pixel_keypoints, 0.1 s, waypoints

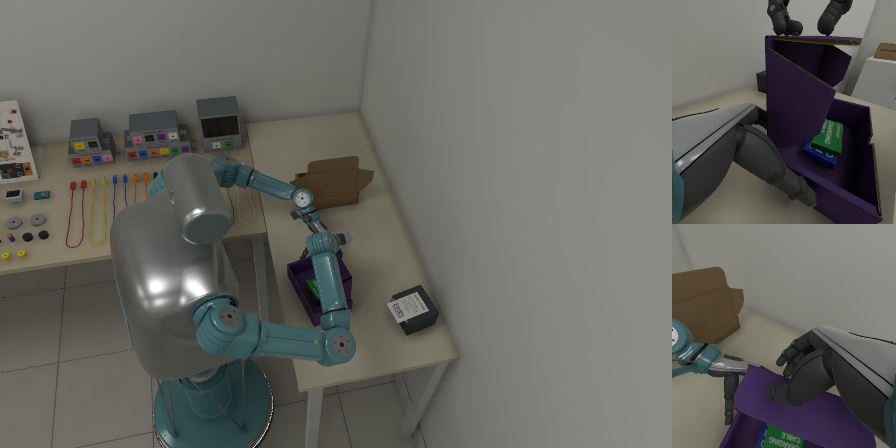R -16 57 1725, -34 19 92, 90 -21 37, 26, tips 14 24 124, 22 70 126, 5 59 119. L -56 126 1862, -22 96 16, -97 -24 11, 96, tips 15 12 123, 21 -98 126, 4 -107 126. Base. Camera 2387, 6 -63 -78

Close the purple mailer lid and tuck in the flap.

R500528509482539510493535508t501504500i499497499m499511507 L490503501467547501499560501t500499500i500502500m500500500 B500500500
